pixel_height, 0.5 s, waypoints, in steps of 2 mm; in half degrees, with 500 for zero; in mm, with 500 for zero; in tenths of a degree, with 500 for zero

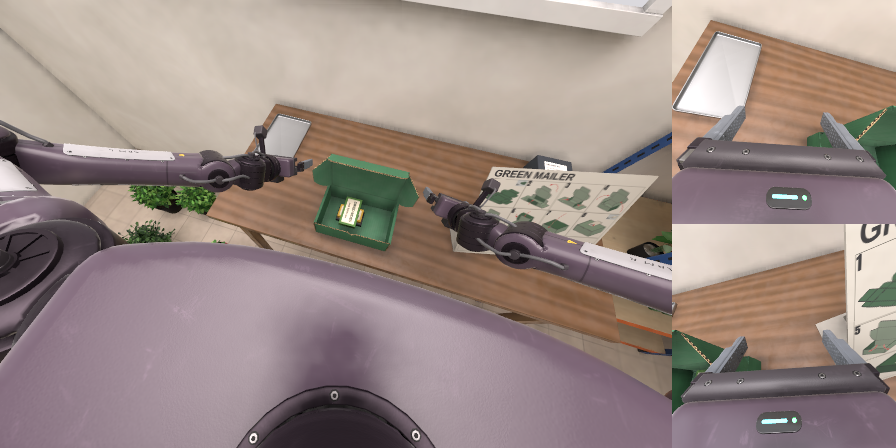R 318 558 334, 14 64 76, 94 16 -30, 110. L -138 558 472, 30 64 71, 95 -15 -27, 110. Base. Camera 1559, 0 91 41, 100 0 0

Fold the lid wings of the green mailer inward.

R445197499499499500500 L291160499499501501500 B501500500
